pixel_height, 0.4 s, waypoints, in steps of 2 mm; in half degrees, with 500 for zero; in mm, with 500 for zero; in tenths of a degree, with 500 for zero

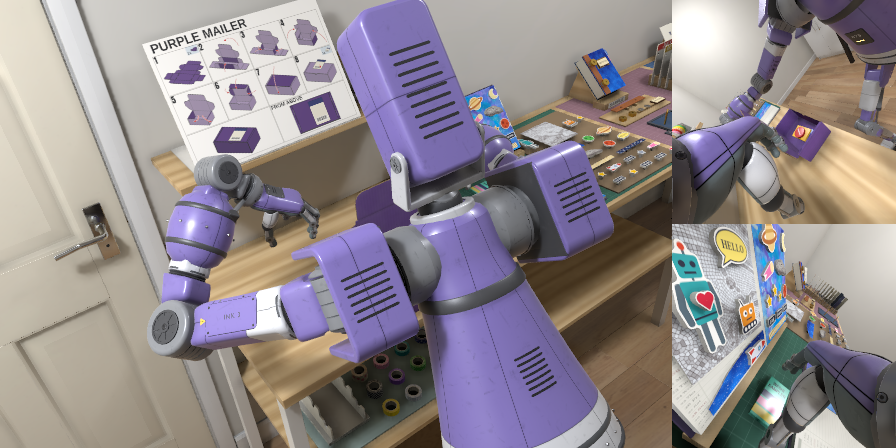R 315 892 1464, 1 100 1, 83 -2 56, 96, tips 15 -10 124, 24 101 126, 6 104 125, -10 40 66. L -177 695 988, -1 98 18, -97 4 -25, 67, tips 15 -6 125, 24 -88 125, 6 -87 125, -10 -40 66. Base. Camera 1736, -7 56 82, 99 12 0

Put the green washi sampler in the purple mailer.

R482184410500500500488t500508502i500498500m500495500r500500500 L291235521500500500501t500500500i500501500m500500500r500500499 B500500500
